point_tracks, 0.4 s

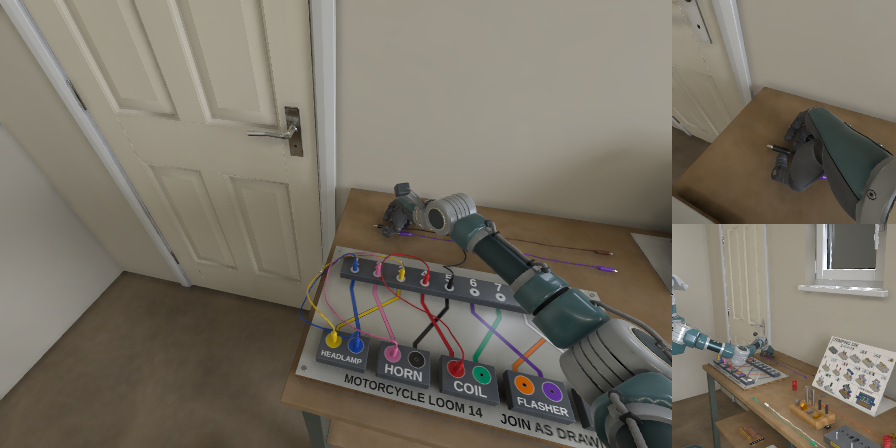R 125 5 765, -53 54 65, 16 -69 70, 11, tips 18 29 106, 17 66 108, 6 43 74, -10 40 66, -22 39 59. Base. Camera 1390, 0 -72 -69
0: (414.8, 197.8, 0.687)
1: (382.1, 229.1, 0.754)
2: (382.7, 221.0, 0.776)
3: (0.018, 0.029, 0.106)
4: (0.017, 0.066, 0.108)
5: (0.006, 0.043, 0.074)
6: (-0.010, 0.040, 0.066)
7: (-0.022, 0.039, 0.059)
base: (0.000, 0.000, 0.000)

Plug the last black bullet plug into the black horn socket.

0: (413.6, 201.5, 0.695)
1: (381.4, 232.1, 0.762)
2: (382.0, 224.0, 0.784)
3: (0.018, 0.028, 0.106)
4: (0.017, 0.065, 0.107)
7: (-0.021, 0.039, 0.060)
